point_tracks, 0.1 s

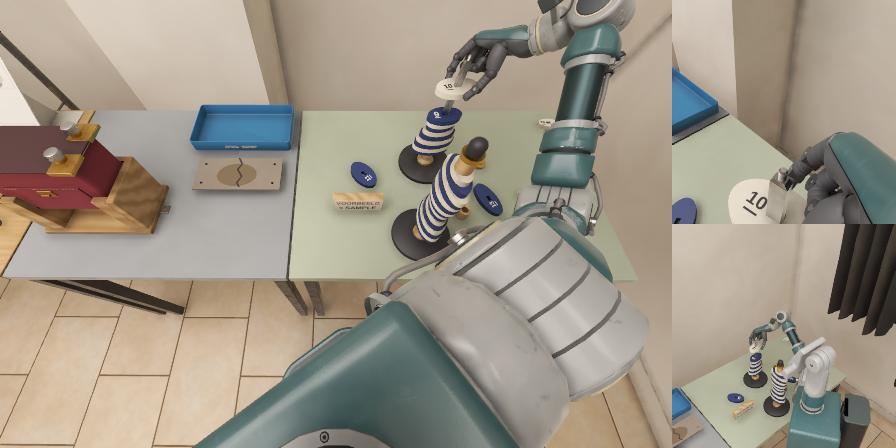R 265 -302 588, -45 56 69, -40 -82 41, 34, tips 15 13 124, 15 79 125, 7 45 63, -10 43 56, -22 42 51. Base. Head -34 63. Camera 652, 0 -45 -89
0: (507.4, 23.2, 0.505)
1: (465.6, 90.8, 0.577)
2: (451.0, 75.5, 0.599)
3: (0.015, 0.013, 0.124)
4: (0.015, 0.079, 0.125)
5: (0.007, 0.045, 0.063)
6: (-0.010, 0.043, 0.056)
7: (-0.022, 0.042, 0.051)
base: (0.000, 0.000, 0.000)
head: (-0.601, 1.101)

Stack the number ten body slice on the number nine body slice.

0: (496.7, 45.1, 0.539)
1: (456.6, 104.1, 0.614)
2: (446.8, 93.3, 0.630)
3: (0.016, 0.034, 0.121)
4: (0.017, 0.057, 0.121)
5: (0.007, 0.044, 0.063)
7: (-0.021, 0.041, 0.051)
